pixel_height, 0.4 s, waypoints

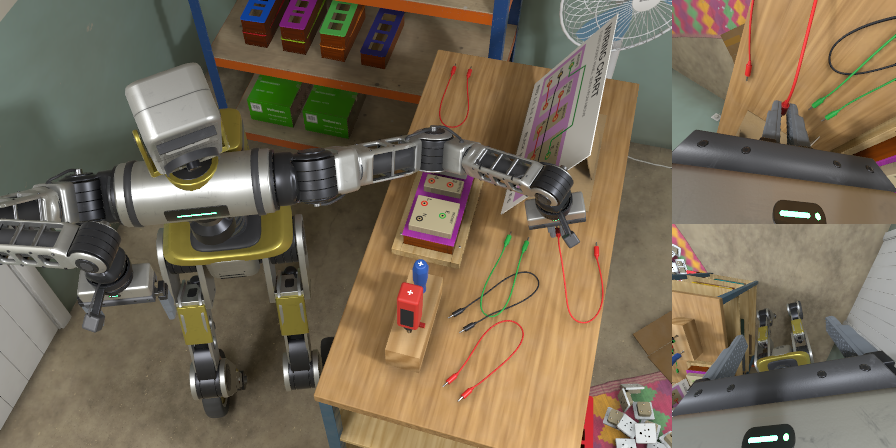R -424 1157 629, 0 100 0, -100 0 -7, 110. L 359 1407 927, 22 96 15, -98 22 1, 10. Base. Camera 1505, -6 82 57, 100 7 0

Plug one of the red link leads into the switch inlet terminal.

R134313347500500500500 L534213144454506467490 B500500500
